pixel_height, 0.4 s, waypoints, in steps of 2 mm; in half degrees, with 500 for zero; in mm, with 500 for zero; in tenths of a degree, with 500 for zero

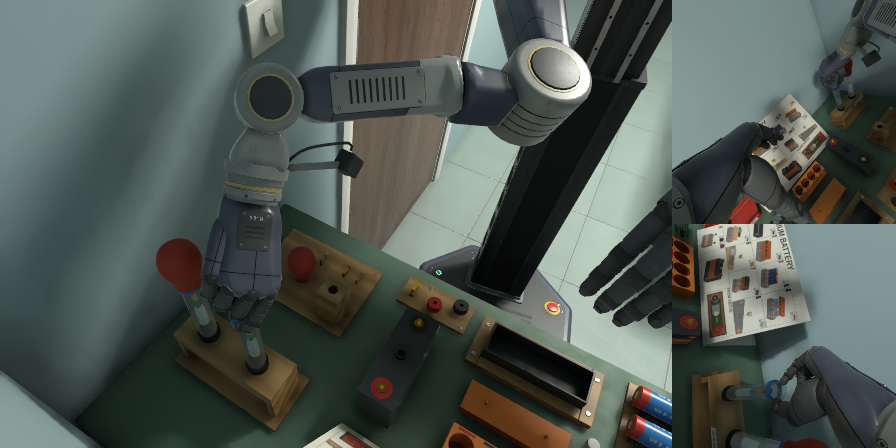R -105 471 273, -34 94 -8, 17 -2 -99, 11, tips 15 30 124, 15 66 125, 7 45 63, -10 43 56, -22 42 51. L 273 341 248, -16 99 3, 80 11 60, 96, tips 15 12 123, 21 -106 124, 4 -106 125, -13 -107 122, -28 -104 102. Base. Camera 1524, 1 76 65, 100 -1 0

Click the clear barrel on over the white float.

R241308527500500500506t500495500i500505500m500500500r500500499l500500500 L630261592 B500500500
